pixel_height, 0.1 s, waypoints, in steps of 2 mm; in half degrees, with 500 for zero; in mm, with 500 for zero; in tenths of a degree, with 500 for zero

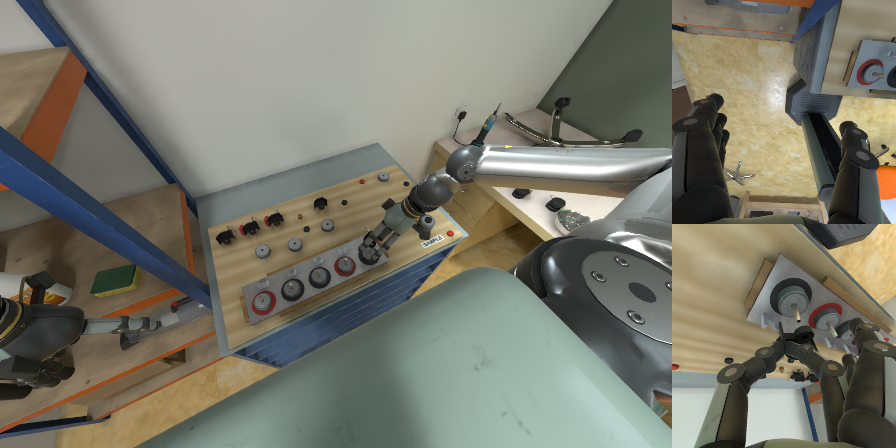R 127 576 377, -42 90 8, -44 -12 -89, 0, tips 0 -7 144, 23 78 145, 0 6 146, -23 78 145. L -409 445 56, 0 100 0, 90 0 43, 126, tips 0 76 145, 23 -74 147, 0 -74 147, -23 -74 147. Base. Camera 1550, 0 81 58, 100 0 0

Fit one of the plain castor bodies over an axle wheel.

R376233485t500523486i500500500m500465475r500501500 L102344553 B500500500
